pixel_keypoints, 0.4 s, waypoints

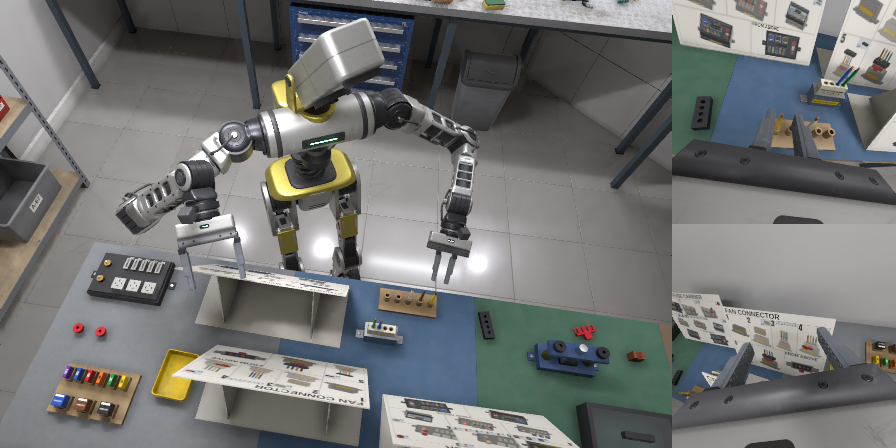R -238 109 887, 20 98 5, -96 21 -17, 89. L 288 149 1217, -24 97 2, -96 -24 11, 24. Base. Camera 1229, 3 -55 -84

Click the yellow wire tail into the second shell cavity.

L607543532 B500500500
